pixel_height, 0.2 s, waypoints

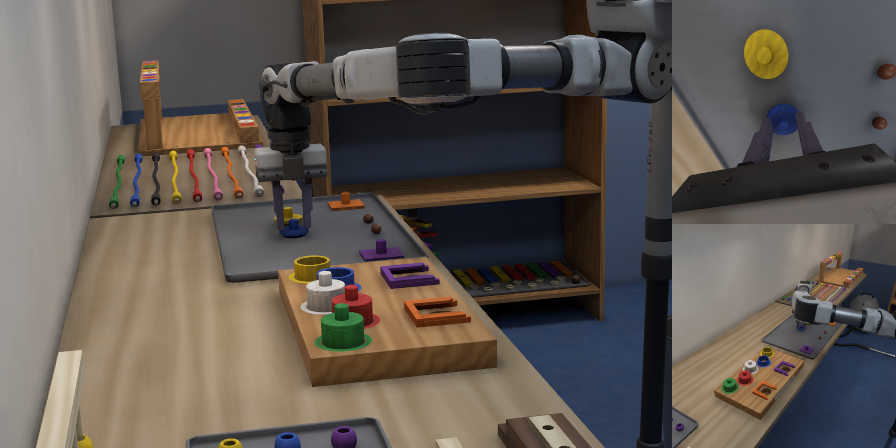R -91 453 1767, -1 100 -1, 99 1 15, 33. Base. Camera 481, -1 25 97, 100 5 0

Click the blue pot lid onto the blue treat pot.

R293220029500500500475 B500500500
